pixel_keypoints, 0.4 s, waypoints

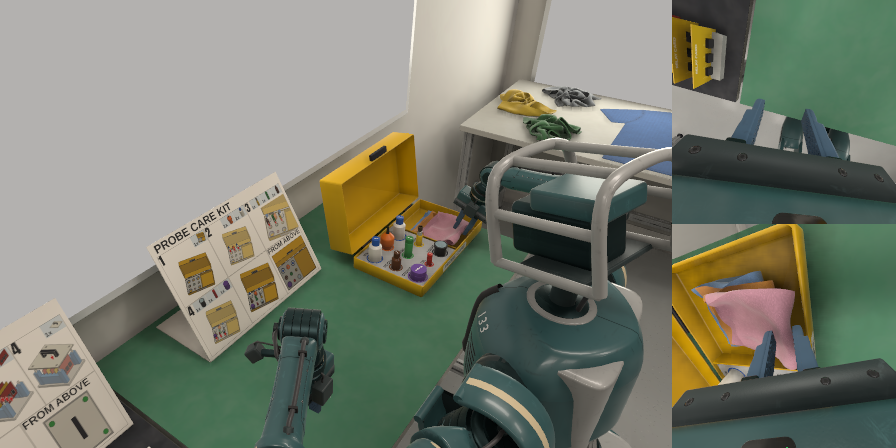R 372 10 1591, -26 69 68, 78 56 -27, 23. L -52 328 912, -1 83 56, 52 -48 71, 49. Base. Camera 1753, 0 -83 -56

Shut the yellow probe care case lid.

R636450499619495496632504493 L467716500 B500500500
